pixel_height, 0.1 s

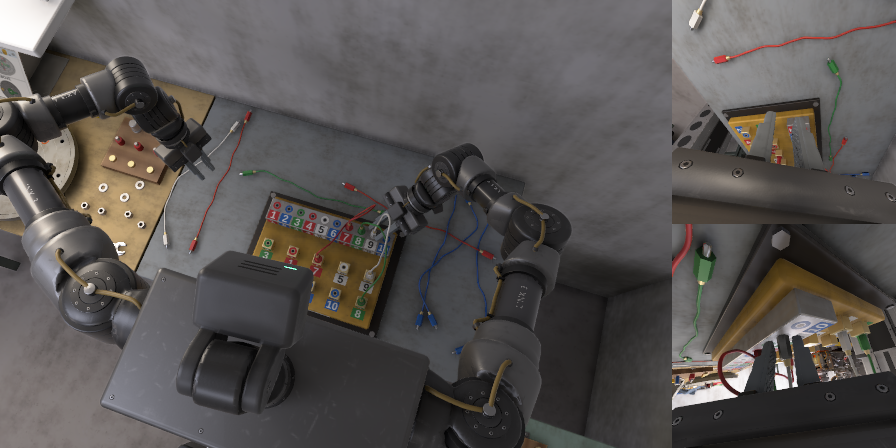R 55 1153 344, -66 67 -33, 45 1 -89, 21. L -353 1042 466, 23 95 -21, 69 0 73, 21. Base. Camera 1238, -4 95 30, 100 4 0

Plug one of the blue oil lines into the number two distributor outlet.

R379228091 L203169196 B500500500
